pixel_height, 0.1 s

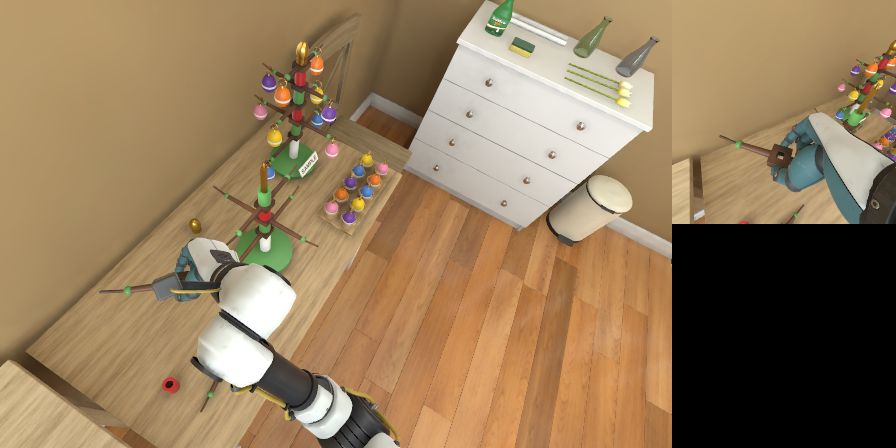R -164 583 224, -54 83 -12, -22 0 98, 17, tips 15 25 124, 15 69 125, 6 45 63, -10 42 56, -22 42 51. Base. Camera 904, 14 84 52, 99 -16 0

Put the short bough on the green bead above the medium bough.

R201252343501517501485t501511497i501489497m500499500r500499500l501499501 B500500500
